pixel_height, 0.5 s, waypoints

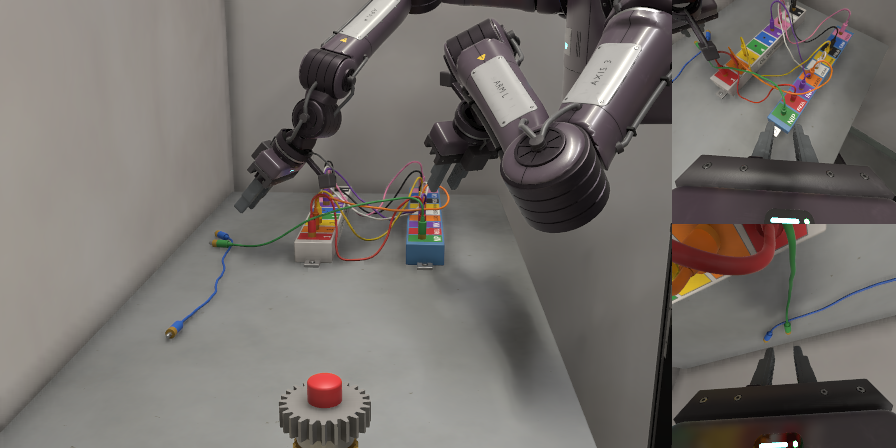R -163 351 1348, -62 75 22, -38 -5 -92, 27. L 169 286 1217, -25 79 56, 91 0 41, 26. Base. Camera 437, 0 28 96, 100 1 0

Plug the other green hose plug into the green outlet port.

R239226044513498519500 L443181151
